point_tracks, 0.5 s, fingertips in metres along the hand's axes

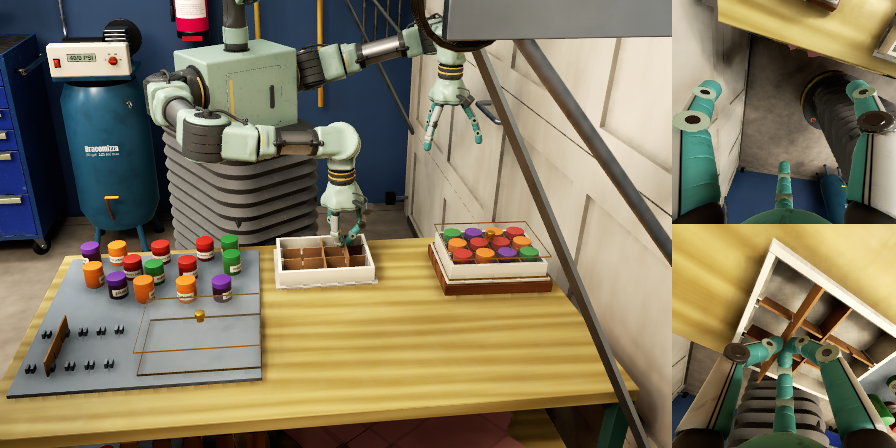R 17 37 1494, 3 88 47, -99 8 -9, 0, tips 0 -9 146, 6 5 146, -6 5 146. L 271 -217 1630, -1 89 45, -62 35 -70, 142, tips 0 82 147, 71 -41 147, -71 -41 147. Base. Camera 769, 0 -89 -45
0: (341.2, 191.7, 1.438)
1: (346.7, 239.1, 1.495)
2: (338.0, 239.7, 1.493)
3 thumb: (0.000, -0.009, 0.146)
4 index: (0.006, 0.005, 0.146)
5 middle: (-0.006, 0.005, 0.146)
10: (448.1, 88.3, 1.576)
11: (426.9, 144.4, 1.573)
12: (459.9, 127.9, 1.687)
13 thumb: (0.000, 0.082, 0.147)
14 index: (0.071, -0.041, 0.147)
15 middle: (-0.071, -0.041, 0.147)
base: (0.000, 0.000, 0.000)

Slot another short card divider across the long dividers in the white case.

0: (341.1, 197.2, 1.444)
1: (346.7, 244.2, 1.501)
2: (337.8, 244.9, 1.499)
3 thumb: (0.000, 0.004, 0.140)
4 index: (-0.009, -0.005, 0.136)
5 middle: (0.009, -0.006, 0.136)
